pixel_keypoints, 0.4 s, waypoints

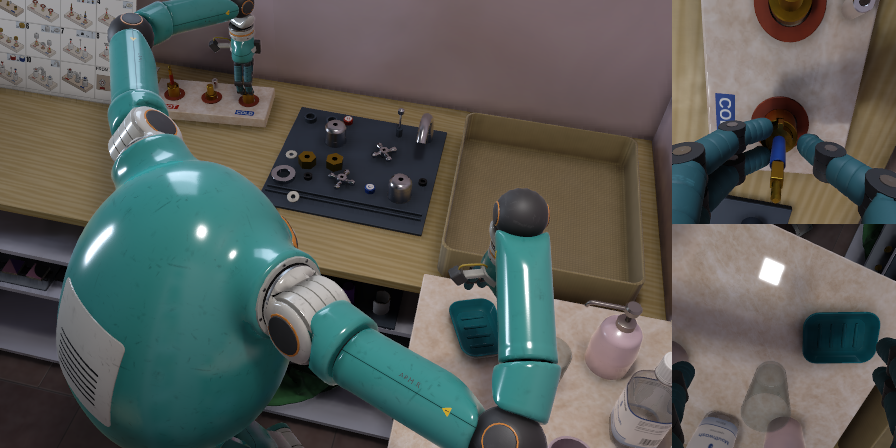R 244 147 1146, -2 68 73, -19 -72 67, 126, tips 0 -75 146, 12 74 147, -12 74 147. L -225 -353 1851, 0 69 73, 9 -72 68, 18, tips 0 18 146, 12 -16 147, -12 -17 146. Base. Camera 1187, 1 -68 -73

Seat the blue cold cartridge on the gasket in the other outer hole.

R667565500t500500500i500500500m500500500 L407230498412283499410299497t500499500i500499500m500500500 B500500500
